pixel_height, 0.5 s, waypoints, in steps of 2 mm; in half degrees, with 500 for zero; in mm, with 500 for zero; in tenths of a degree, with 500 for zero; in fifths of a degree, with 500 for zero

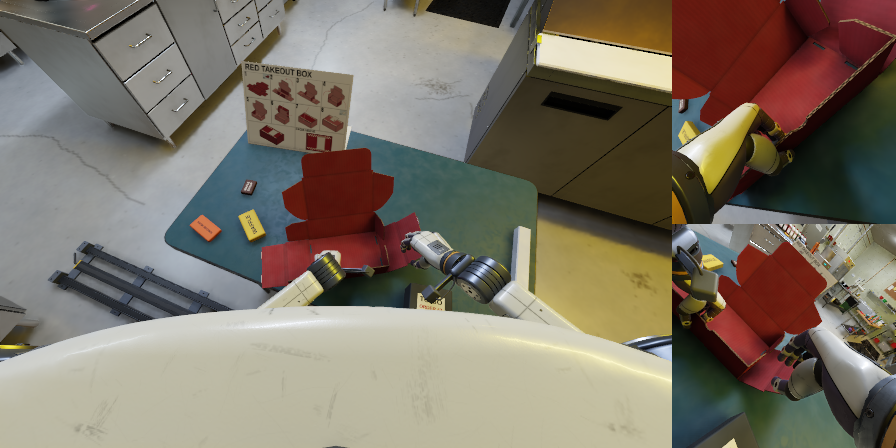R 204 660 254, -12 98 15, -44 -19 88, 26, tips 15 26 124, 21 67 125, 4 68 125, -12 68 122, -27 70 109. L -7 792 237, 0 97 -24, -1 -24 -97, 0, tips 15 -33 123, 19 -46 124, 5 -45 123, -12 -47 122, -27 -49 109. Base. Head 0 62. Camera 1563, 0 88 47, 100 0 0

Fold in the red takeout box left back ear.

R384265430495545494499t500501500i500500501m500499500r500500500l500500500 L333276381499500500500t503475490i501513494m500504498r500500500l500500500 B500500500
